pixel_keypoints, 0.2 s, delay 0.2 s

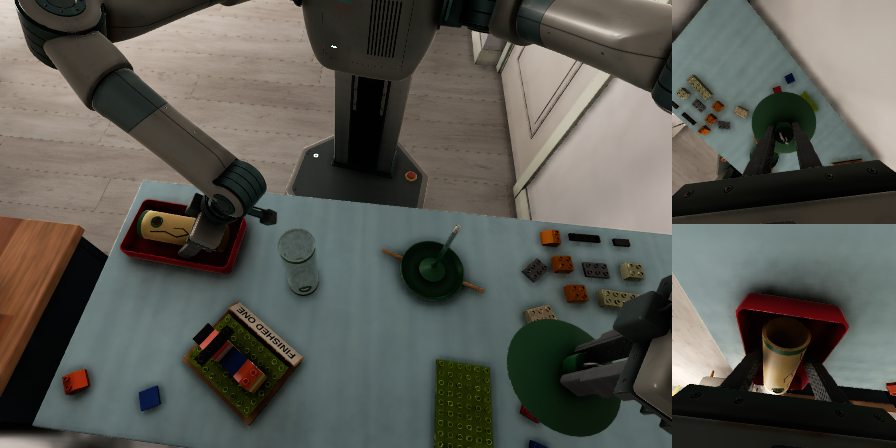R -301 24 781, -57 31 76, -18 86 -48, 72. L 283 165 423, -1 48 88, -64 67 -38, 31. Camera 725, 1 -48 -87

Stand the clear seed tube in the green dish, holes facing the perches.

R370474459360476465343535463 L829685498742725513749703485
